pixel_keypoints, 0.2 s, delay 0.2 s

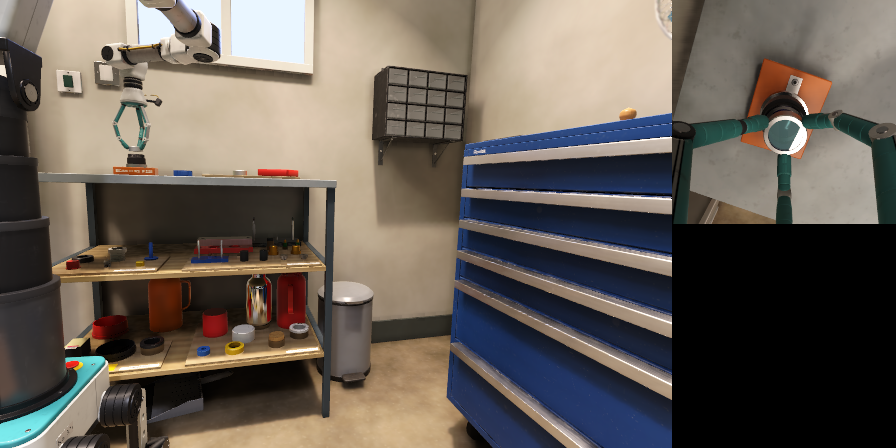R -734 -284 1243, -3 99 13, 16 13 -98, 40, tips 0 -24 199, 23 14 199, -24 14 199. Base. Camera 849, 3 -99 -13

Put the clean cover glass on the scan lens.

R299337502304388496298386508t500518495i474486491m526484490 B500500500
